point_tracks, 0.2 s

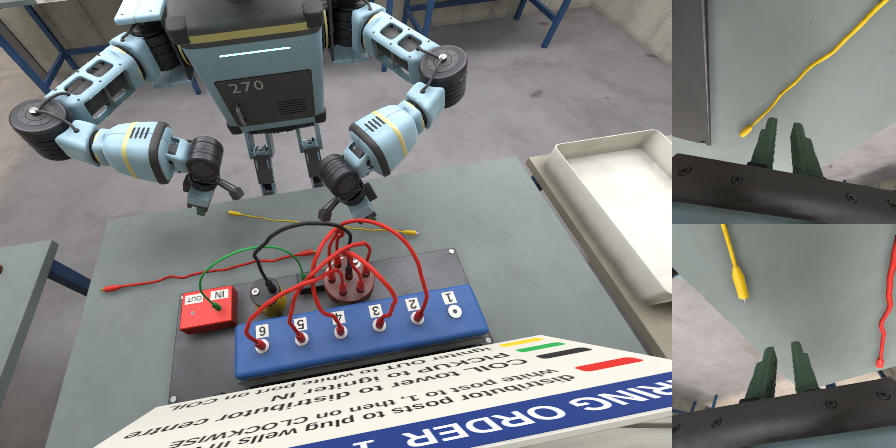R -364 -45 857, -37 49 79, -5 84 -54, 19. L 90 -25 839, 41 38 83, -32 -79 52, 18. Base. Camera 765, -4 -54 -84
0: (203.1, 180.5, 0.762)
1: (203.8, 200.9, 0.868)
2: (199.7, 212.4, 0.847)
10: (352.3, 193.4, 0.740)
11: (366.0, 208.3, 0.849)
12: (371.4, 219.3, 0.830)
base: (0.000, 0.000, 0.000)

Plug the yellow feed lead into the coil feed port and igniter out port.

0: (211.8, 178.9, 0.768)
1: (211.6, 199.1, 0.874)
2: (207.5, 210.4, 0.853)
10: (365.3, 192.2, 0.739)
11: (379.7, 209.3, 0.844)
12: (383.2, 220.9, 0.824)
